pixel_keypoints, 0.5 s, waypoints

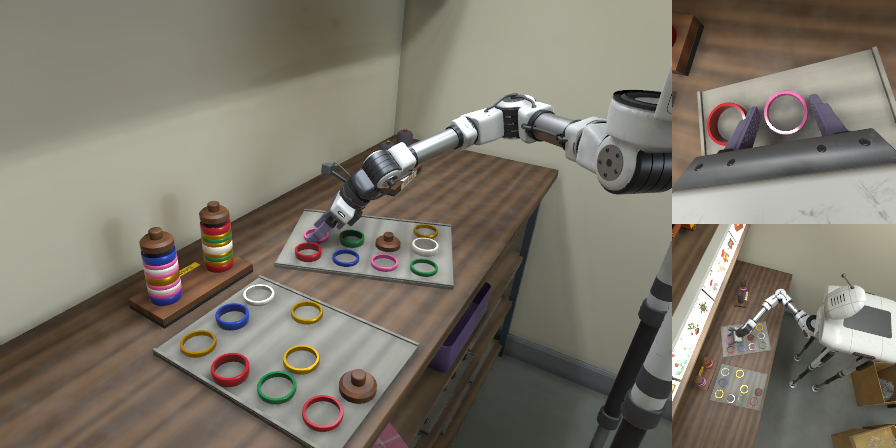R -46 18 1161, -65 61 46, 19 -46 87, 69. Base. Camera 588, 3 -88 -47

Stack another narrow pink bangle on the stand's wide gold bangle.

R513462501476521506484499496 B500500500
